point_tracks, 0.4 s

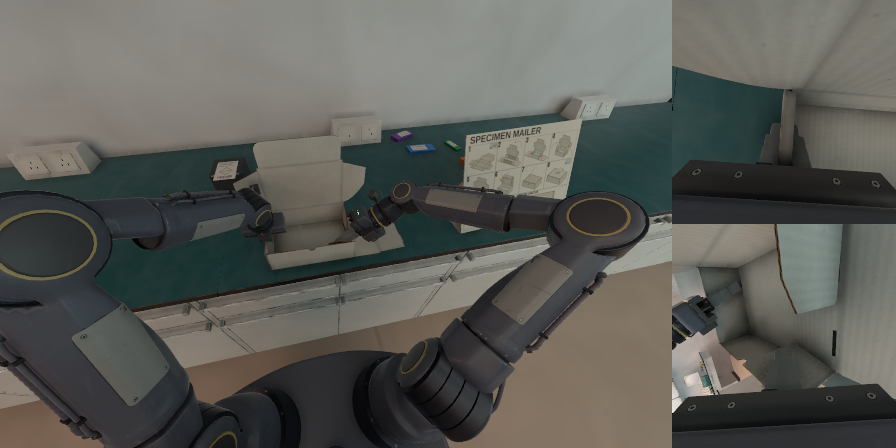R 12 52 649, -75 53 39, 63 42 65, 0. L -204 32 706, -7 31 95, 98 -13 12, 9. Base. Camera 573, 0 -66 -75
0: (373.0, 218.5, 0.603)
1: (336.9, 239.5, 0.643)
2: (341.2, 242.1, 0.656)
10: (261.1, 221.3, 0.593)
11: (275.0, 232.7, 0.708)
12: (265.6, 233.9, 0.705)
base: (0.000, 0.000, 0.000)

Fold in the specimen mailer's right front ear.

0: (384.5, 209.8, 0.625)
1: (349.0, 230.6, 0.665)
2: (352.9, 233.2, 0.678)
10: (261.1, 222.1, 0.593)
11: (273.5, 232.8, 0.709)
12: (267.1, 233.7, 0.706)
